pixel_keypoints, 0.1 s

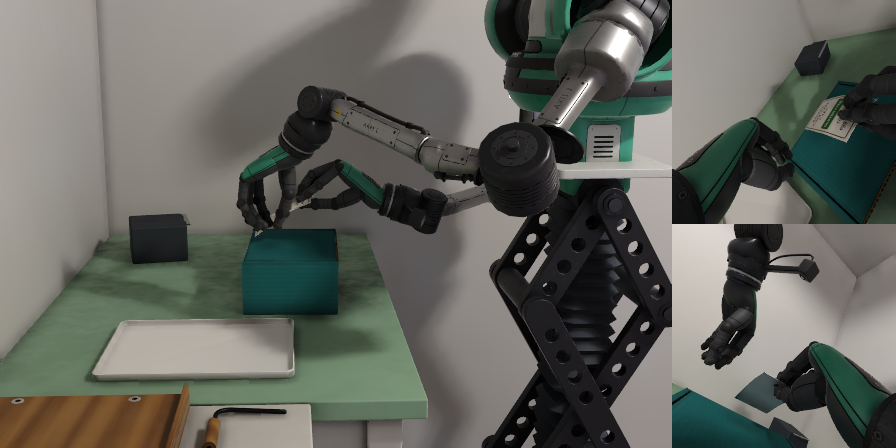R -55 -45 1498, -93 36 7, -36 -91 -19, 0, tips 15 39 124, 22 49 125, 4 50 126, -12 45 121, -27 49 110. L -104 -5 1397, 2 96 26, 91 9 -40, 4, tips 15 -37 124, 21 -56 125, 4 -56 125, -12 -57 122, -28 -59 109. Base. Camera 460, 0 -98 -22

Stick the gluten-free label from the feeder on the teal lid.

R532436503470481503466465504t501514495i499494498m500495497r500500500l500500500 L432385500443495499428493501t500499500i501499500m499499501r500500500l500499500 B500500500
